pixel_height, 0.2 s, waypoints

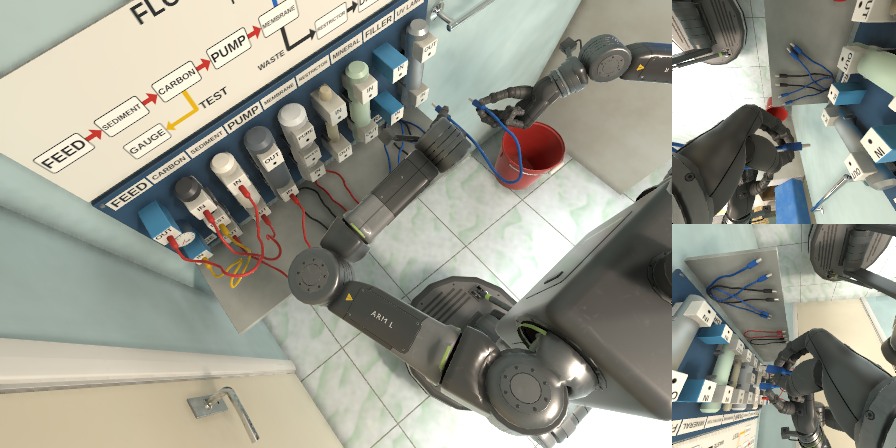R 255 690 540, -100 1 5, -1 95 -32, 7, tips 16 35 125, 24 57 126, 7 56 126, -10 43 56, -22 42 51. L 162 676 512, 27 19 94, -4 -98 21, 6, tips 15 -35 124, 24 -56 126, 7 -56 126, -10 -43 56, -22 -42 51. Base. Camera 972, -10 92 37, 99 11 0

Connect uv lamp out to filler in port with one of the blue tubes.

R474087297519492507493t501518494i498491497m499491496r500500500l501499501 L430100301503503504494t502482494i498510496m499509496r500500500l500500500 B500500500
